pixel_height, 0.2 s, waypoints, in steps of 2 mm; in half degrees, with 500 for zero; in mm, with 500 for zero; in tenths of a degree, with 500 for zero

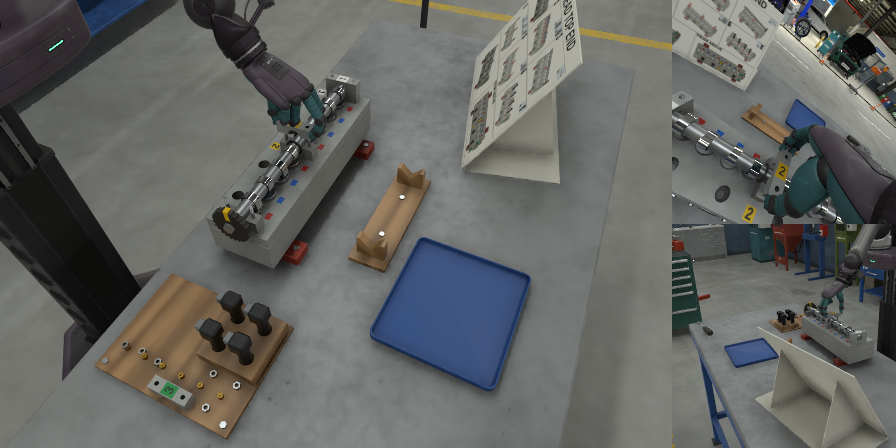R -97 540 690, 1 100 2, 89 0 -46, 63, tips 15 6 124, 24 83 125, 6 84 125, -10 43 56, -22 42 51. Base. Camera 1568, -4 76 65, 100 5 0

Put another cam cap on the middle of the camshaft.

R296128508500500500486t501521499i499488499m500491499r500500500l500500500 B501500500
